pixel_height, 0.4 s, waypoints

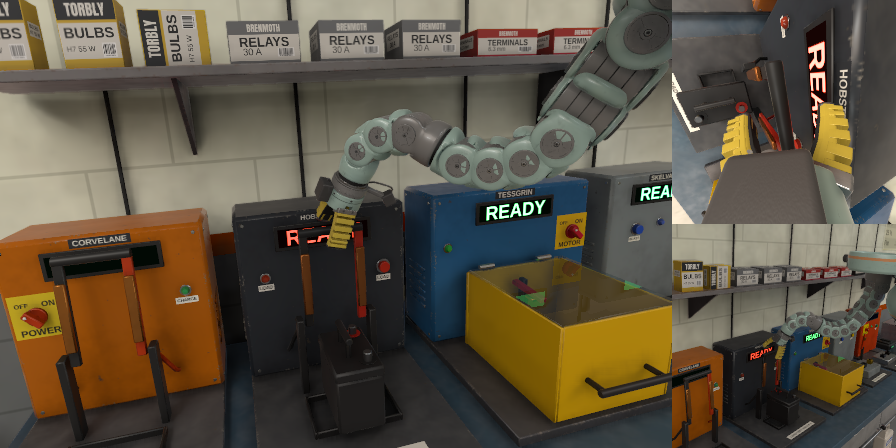R -25 210 790, -40 86 30, -22 -41 88, 66. Camera 562, -1 24 97, 100 6 0

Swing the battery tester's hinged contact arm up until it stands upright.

R339216384504500501521
